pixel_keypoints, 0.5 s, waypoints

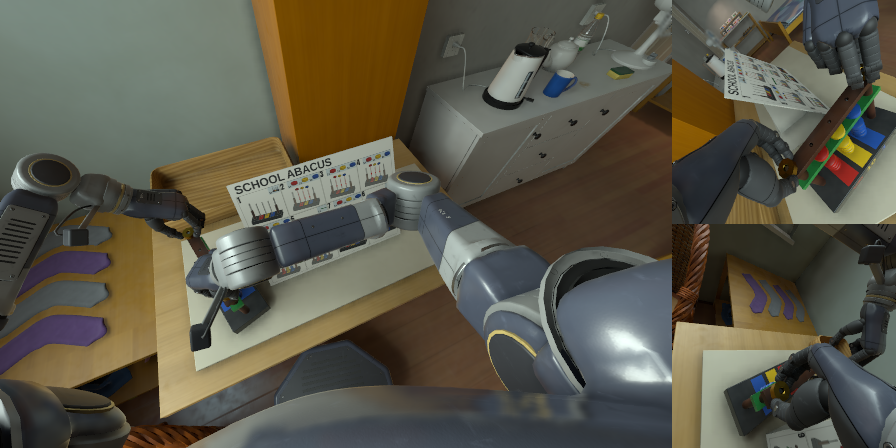R -226 141 502, 0 54 84, -96 -23 15, 19, tips 15 30 124, 24 65 125, 6 64 125, -10 40 63, -21 39 57. L -348 20 579, 0 54 84, -94 28 -18, 19, tips 16 -29 124, 23 -63 125, 5 -63 125, -10 -40 61, -21 -40 55. Base. Head -11 57. Camera 688, 0 -54 -84

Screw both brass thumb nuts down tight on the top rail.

R360567497391608493387594503t502518494i498489497m500491497r500500495l500501496 L321464500348508511357512491t499479494i499510497m500510496r500500496l500499497 B500500500 E499500
